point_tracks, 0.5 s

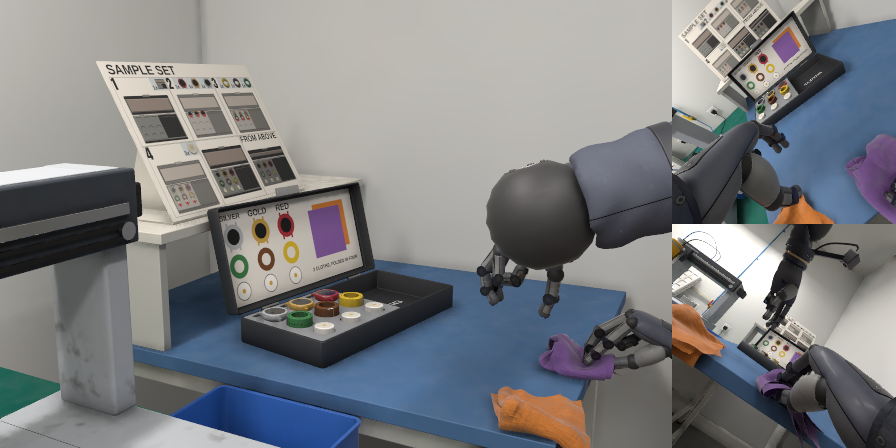R 386 203 1051, -77 51 39, -54 -84 3, 0, tips 15 38 126, 23 52 126, 6 51 127, -9 40 60, -21 40 54. L 259 109 993, -6 97 25, 79 20 -58, 57, tips 15 -11 124, 24 -82 125, 7 -82 125, -10 -40 66, -22 -39 59. Base. Camera 432, 0 -98 -20
0: (670.1, 322.7, 1.005)
1: (597.1, 364.8, 1.051)
2: (589.7, 353.5, 1.052)
3: (0.015, 0.038, 0.126)
4: (0.023, 0.052, 0.126)
5: (0.006, 0.051, 0.127)
6: (-0.009, 0.040, 0.060)
7: (-0.021, 0.040, 0.054)
10: (530.3, 217.8, 0.963)
11: (545.0, 307.5, 0.971)
12: (493.9, 293.0, 1.016)
13: (0.015, -0.011, 0.124)
14: (0.024, -0.082, 0.125)
15: (0.007, -0.082, 0.125)
16: (-0.010, -0.040, 0.066)
17: (-0.022, -0.039, 0.059)
base: (0.000, 0.000, 0.000)

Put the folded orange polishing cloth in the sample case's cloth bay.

0: (666.3, 308.3, 1.004)
1: (593.7, 351.4, 1.050)
2: (586.2, 340.1, 1.051)
3: (0.017, 0.061, 0.118)
4: (0.021, 0.042, 0.122)
5: (0.005, 0.039, 0.121)
6: (-0.010, 0.041, 0.057)
7: (-0.021, 0.041, 0.051)
10: (530.3, 217.8, 0.963)
11: (545.1, 307.5, 0.971)
12: (493.8, 292.9, 1.016)
15: (0.007, -0.083, 0.125)
17: (-0.022, -0.039, 0.060)
